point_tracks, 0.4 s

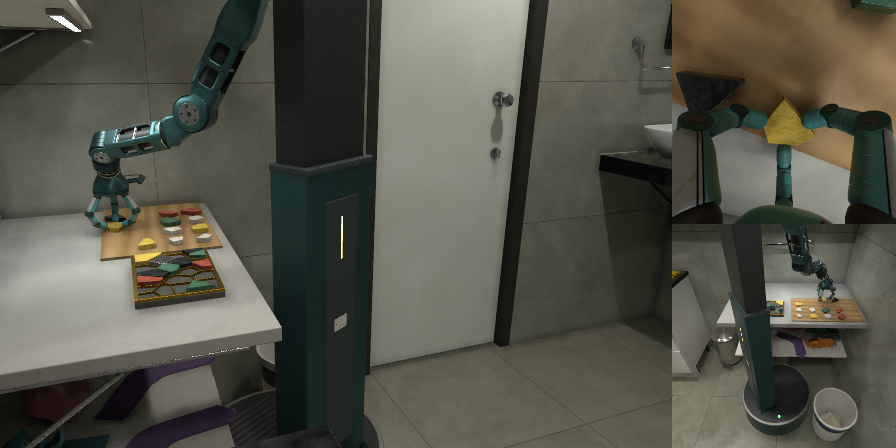R -612 7 1512, -1 96 29, 33 28 -90, 43, tips 0 -30 137, 26 15 137, -25 15 137. Base. Camera 470, 1 -96 -29
0: (109.6, 183.2, 1.477)
1: (114.8, 222.3, 1.541)
2: (114.0, 228.7, 1.484)
3: (0.000, -0.030, 0.137)
4: (0.026, 0.015, 0.137)
5: (-0.025, 0.015, 0.137)
base: (0.000, 0.000, 0.000)

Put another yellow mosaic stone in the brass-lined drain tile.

0: (108.7, 178.5, 1.471)
1: (114.1, 218.7, 1.528)
2: (113.0, 223.4, 1.485)
3: (0.000, -0.029, 0.136)
4: (0.021, 0.012, 0.134)
5: (-0.020, 0.011, 0.134)
